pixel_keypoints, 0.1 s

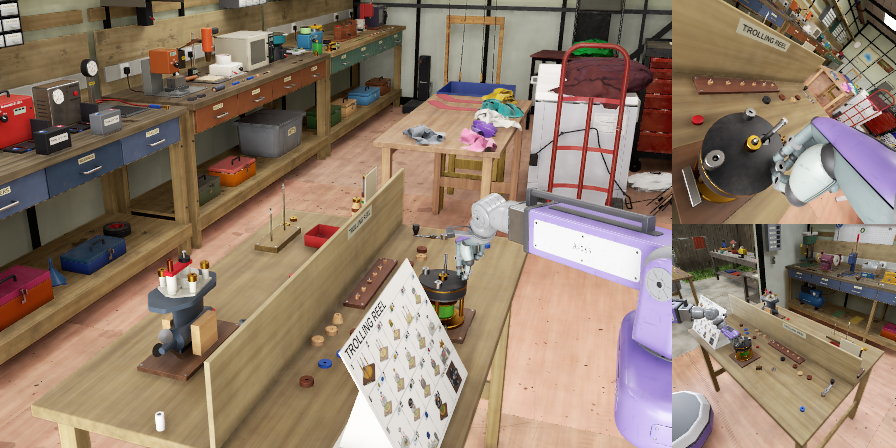R 318 122 1806, 0 94 35, -13 -34 93, 8, tips 14 36 121, 24 59 122, 6 58 121, -8 28 68, -16 30 59. Base. Camera 907, 0 -93 -36

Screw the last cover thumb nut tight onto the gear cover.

R628504499625574502627569498t505521491i498492498m500492496r500499497l500500499 B500500500
